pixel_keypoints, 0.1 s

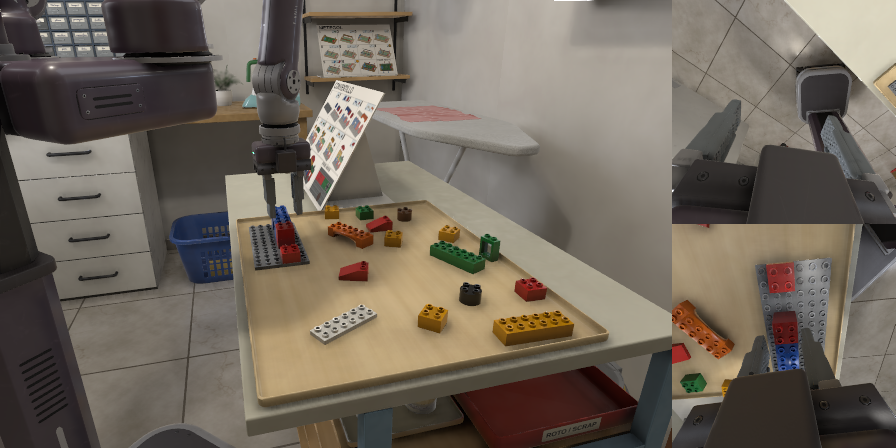R -94 -29 829, 2 93 37, -95 14 -30, 39. L -410 -363 1072, 1 93 36, 68 26 -69, 94. Base. Camera 362, -2 -93 -37

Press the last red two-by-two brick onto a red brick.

R449357480468453485437460478 L320189499338272499318270499 B500500500
